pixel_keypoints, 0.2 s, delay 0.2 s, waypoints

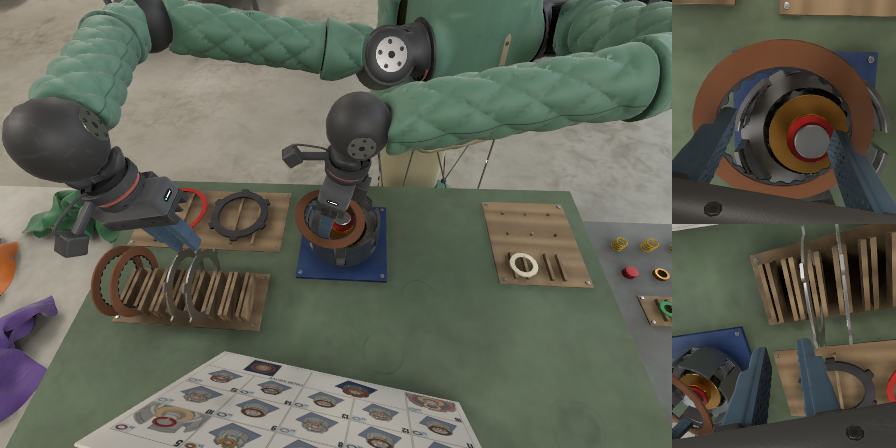R -237 28 514, 27 56 78, -96 9 27, 22. L -10 -18 610, -19 54 82, 28 -77 57, 73. Camera 629, -5 -57 -82

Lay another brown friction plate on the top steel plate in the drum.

R306486540360552548332550534 L503415561511452550497510555
